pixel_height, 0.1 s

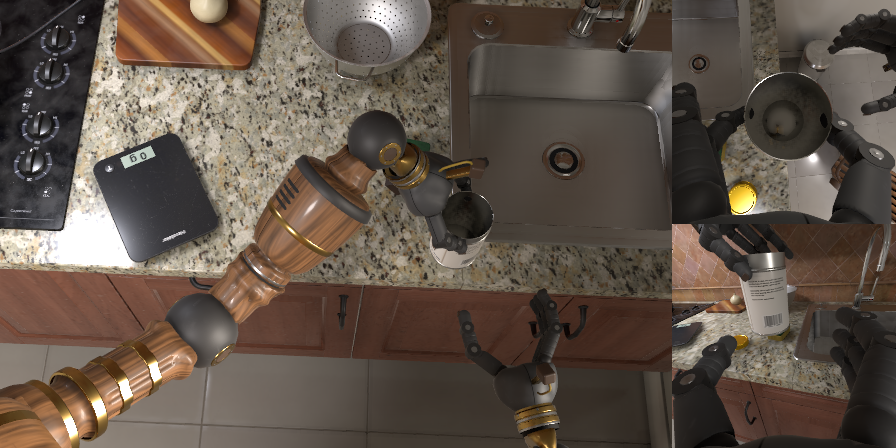R 280 1180 362, -22 0 98, 98 0 22, 100, tips 0 -59 145, 23 58 147, 0 58 147, -23 58 147. L 216 1117 491, 60 79 -11, -18 0 -98, 69, tips 0 48 145, 23 -89 140, 0 -39 146, -23 -89 140. Camera 1379, 2 92 39, 100 -2 0

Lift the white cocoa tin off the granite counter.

R502312200500500500499t500499500i500500500m500500500r500500500 L483229271500511499485t500463492i500499500m500551479r500499500
